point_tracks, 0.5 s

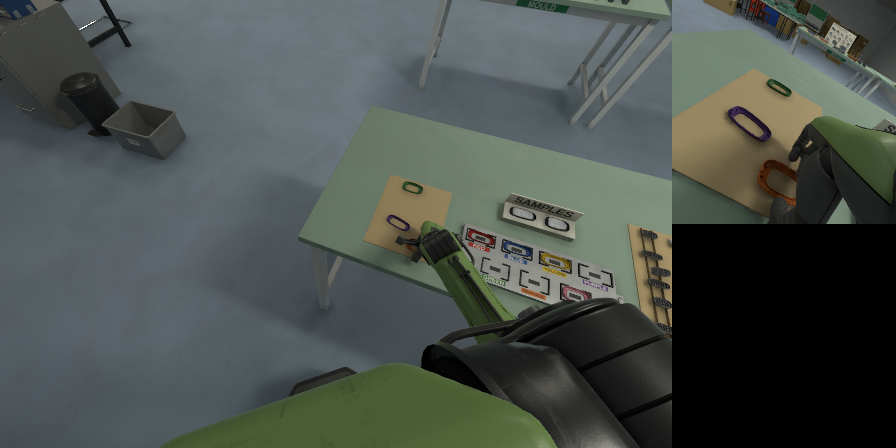R 235 65 841, -9 50 86, 42 -76 49, 30, tips 16 16 107, 16 78 107, 6 44 74, -10 40 66. Base. Camera 747, 0 -54 -84
0: (432.5, 224.9, 0.737)
1: (414.2, 252.8, 0.828)
2: (419.2, 238.8, 0.853)
3: (0.016, 0.016, 0.107)
4: (0.016, 0.078, 0.107)
5: (0.006, 0.044, 0.074)
6: (-0.010, 0.040, 0.066)
base: (0.000, 0.000, 0.000)

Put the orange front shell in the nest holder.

0: (432.1, 225.8, 0.741)
1: (414.2, 252.7, 0.833)
2: (418.7, 240.2, 0.855)
3: (0.016, 0.022, 0.106)
4: (0.016, 0.072, 0.108)
5: (0.006, 0.044, 0.073)
